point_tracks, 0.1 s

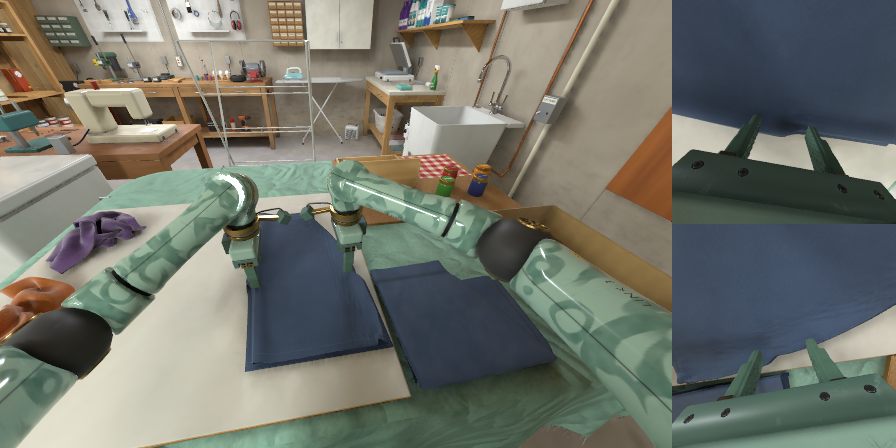R 21 82 579, 0 79 62, -20 -60 77, 61. L -188 111 548, -1 79 61, 20 60 -77, 62. Base. Head -8 38. Camera 1277, 0 -79 -62
0: (344.9, 217.4, 0.504)
1: (347.5, 267.8, 0.548)
2: (340.0, 244.9, 0.609)
10: (243.9, 230.8, 0.474)
11: (254.6, 283.5, 0.516)
12: (257.0, 257.3, 0.579)
base: (0.000, 0.000, 0.000)
head: (-0.141, 0.663)

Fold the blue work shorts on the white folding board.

0: (344.9, 218.0, 0.506)
1: (347.4, 268.2, 0.549)
2: (339.9, 245.3, 0.611)
10: (244.0, 231.6, 0.475)
11: (254.8, 284.0, 0.517)
12: (257.1, 257.8, 0.581)
base: (0.000, 0.000, 0.001)
